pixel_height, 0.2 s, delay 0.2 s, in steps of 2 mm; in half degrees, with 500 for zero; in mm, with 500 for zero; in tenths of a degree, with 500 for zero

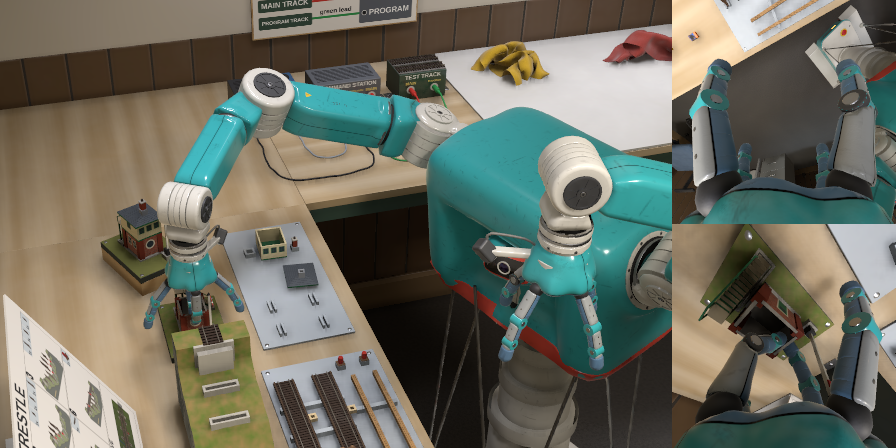R -225 1065 1321, 0 100 0, 30 0 -95, 0, tips 0 -5 122, 75 0 122, 0 6 123, -75 0 121. L 263 786 954, 0 100 0, -60 0 80, 126, tips 0 73 123, 73 0 123, 0 -73 123, -73 0 123. Base. Camera 1919, 0 56 83, 100 -1 0

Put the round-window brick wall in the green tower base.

R193312429500500500501t500498500i500500500m500502500r500500500 L549327566 B500500500
